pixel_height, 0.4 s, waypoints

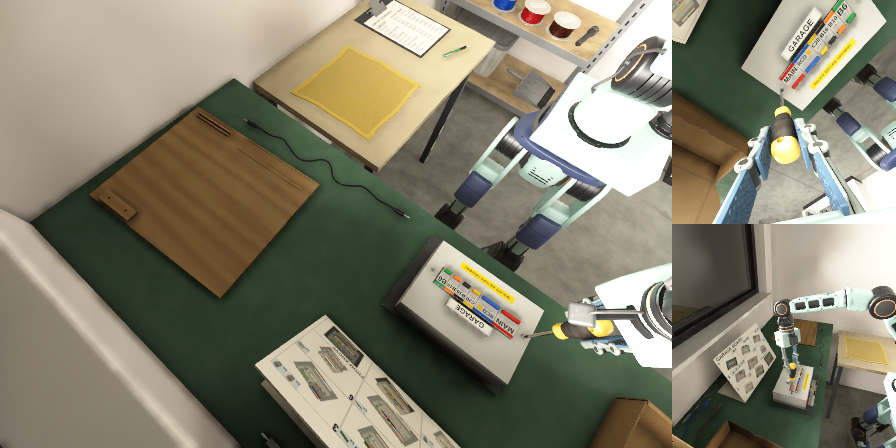R 413 488 64, 26 96 5, -24 2 97, 32. Base. Camera 755, 5 91 42, 100 -6 0

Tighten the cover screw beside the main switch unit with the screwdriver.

R583324260501550500469 B500500500
